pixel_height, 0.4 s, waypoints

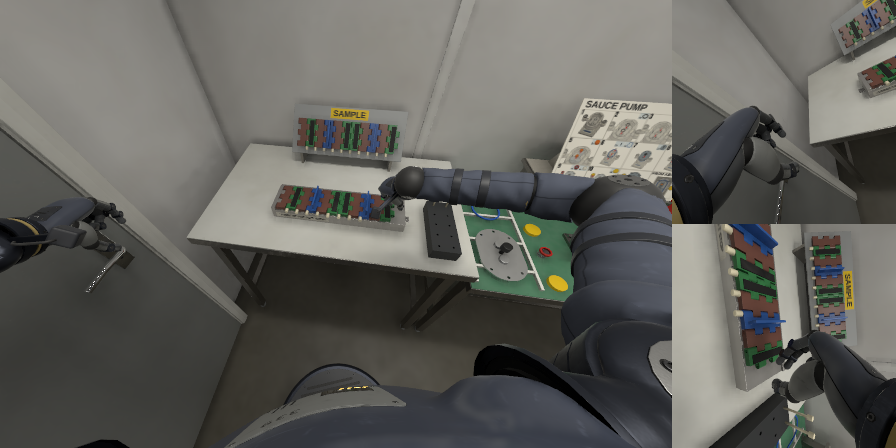R 193 535 499, 44 88 15, -49 10 86, 22, tips 15 28 125, 24 65 125, 6 66 125, -10 40 66, -21 39 59. L -451 378 273, -5 97 26, 19 26 -95, 29, tips 15 -17 125, 15 -77 125, 6 -44 74, -10 -40 66, -22 -39 60. Base. Head -11 52. Camera 665, 0 79 62, 100 0 0

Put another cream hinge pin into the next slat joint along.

R418189156492547543501t500500500i500501500r500500500l500500500 L116232287500500500499t500500500i500500500m500500500r500500500l500500500 B500500500
